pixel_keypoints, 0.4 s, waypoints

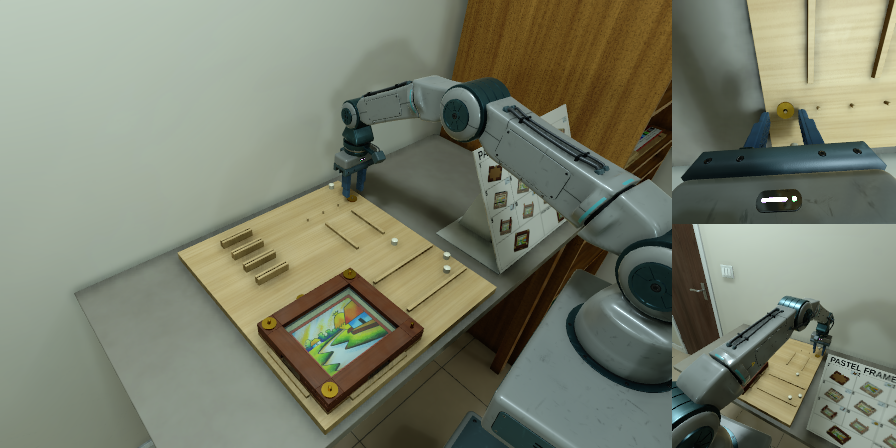R 47 -95 1193, -4 77 63, -75 39 -53, 41. Base. Camera 731, 4 -77 -63

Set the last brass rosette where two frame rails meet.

R518399509523450508508462508 B500500500
